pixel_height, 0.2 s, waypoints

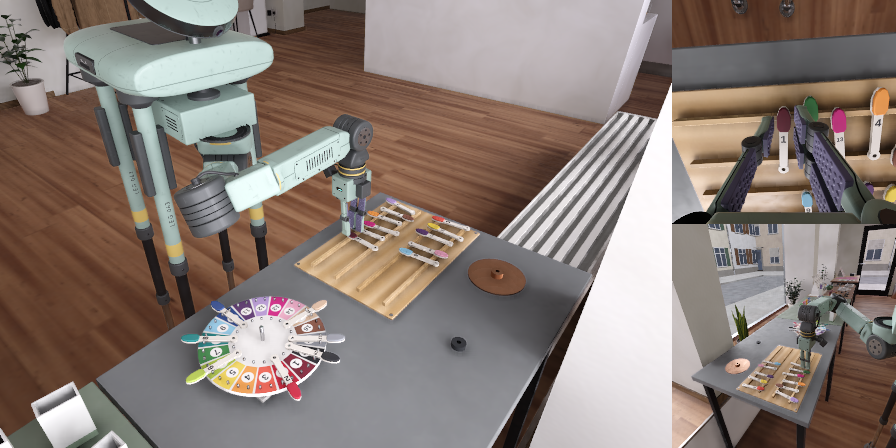R 34 648 969, 0 100 0, 69 0 72, 23. Base. Camera 690, 0 55 83, 100 1 0

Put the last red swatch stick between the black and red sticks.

R350228034500500500500 B500500500
